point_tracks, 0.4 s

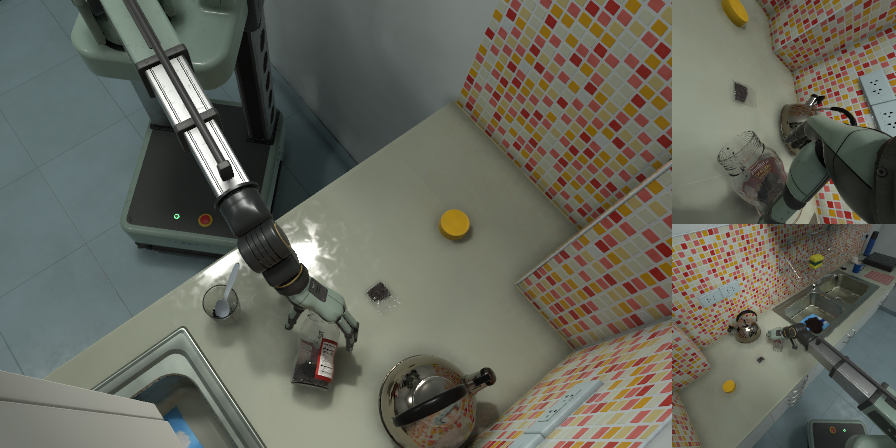R -31 203 1055, -11 77 62, 99 17 -3, 96, tips 15 -12 123, 21 106 124, 4 107 126, -13 107 122. Camera 2004, 3 -36 -93
0: (325.3, 285.2, 0.980)
1: (289.2, 324.0, 1.056)
2: (348.9, 334.5, 1.053)
3: (0.015, -0.012, 0.123)
4: (0.021, 0.106, 0.124)
5: (0.004, 0.107, 0.126)
6: (-0.013, 0.107, 0.122)

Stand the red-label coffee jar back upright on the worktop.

0: (323.5, 299.1, 1.009)
1: (288.5, 335.9, 1.086)
2: (346.5, 346.1, 1.082)
3: (0.015, -0.013, 0.123)
5: (0.004, 0.106, 0.125)
6: (-0.013, 0.106, 0.122)
